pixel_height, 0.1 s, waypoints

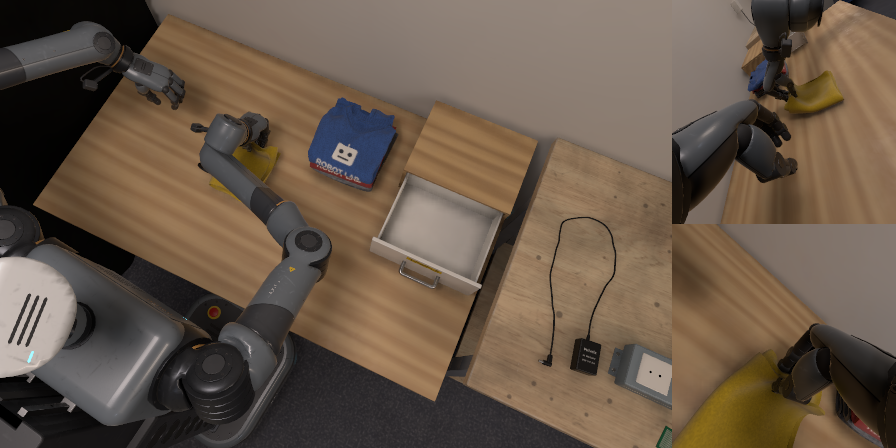R -230 1142 598, -4 100 -9, 40 10 91, 3, tips 16 28 124, 24 48 124, 6 48 125, -13 48 121. L -438 1048 663, 0 100 -1, -99 0 13, 28, tips 17 -24 123, 26 -69 124, 6 -69 124, -15 -69 121. Base. Camera 1196, 0 95 30, 100 0 0

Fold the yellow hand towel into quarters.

R247138089497499501497t504532488i499483492m500491495r500500500 L165101148500501500501t500501500i500500500m500499500r500500500 B500500500
